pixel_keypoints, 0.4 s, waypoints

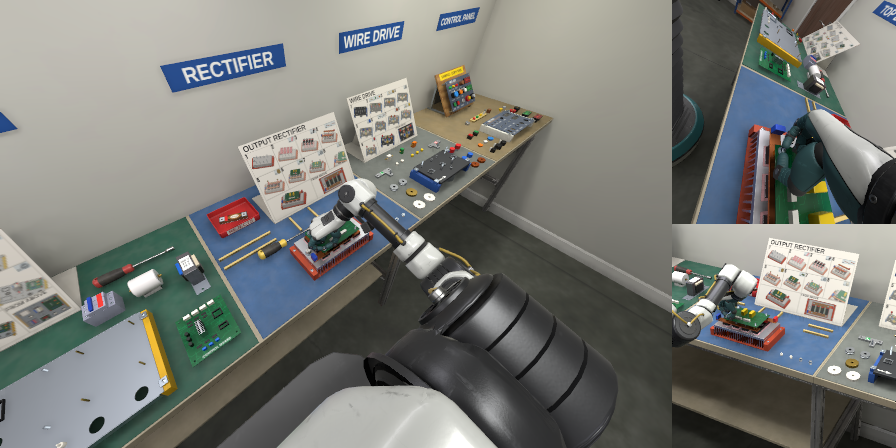R -40 78 762, -7 69 72, -95 18 -26, 1, tips 18 34 106, 18 56 108, 7 44 72, -10 40 64, -22 39 57. Base. Head -40 48. Camera 699, 0 -67 -74

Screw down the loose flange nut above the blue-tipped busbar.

R489499492489537494486535505t500504499i501495497m500500497r500501498l500501498 B500500500
